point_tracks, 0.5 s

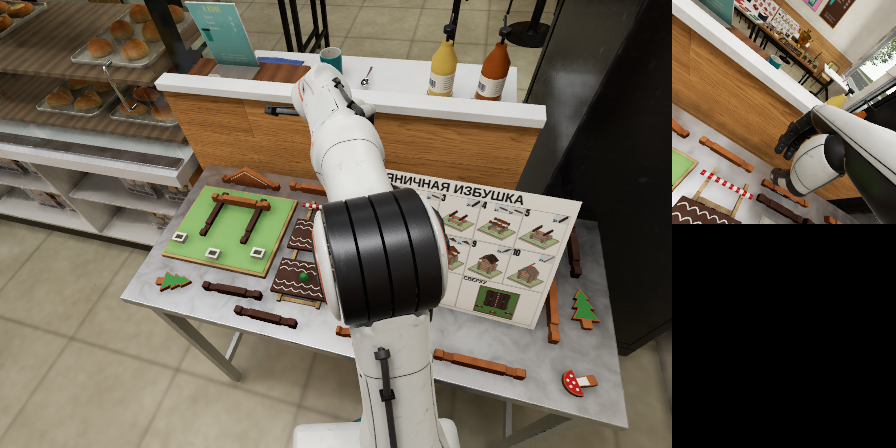R 14 -177 926, 9 59 80, 27 -79 55, 25, tips 21 43 177, 33 90 178, 9 90 178, -14 57 94, -30 56 84. Base. Camera 837, -9 -60 -80
0: (336.6, 110.9, 0.829)
1: (338.5, 157.6, 0.913)
2: (343.2, 145.0, 0.938)
3: (0.021, 0.043, 0.177)
4: (0.033, 0.090, 0.178)
5: (0.009, 0.090, 0.178)
6: (-0.014, 0.057, 0.094)
7: (-0.030, 0.056, 0.084)
base: (0.000, 0.000, 0.000)

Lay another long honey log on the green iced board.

0: (314.4, 133.6, 0.929)
1: (317.6, 173.9, 1.013)
2: (322.3, 162.0, 1.038)
6: (-0.014, 0.057, 0.093)
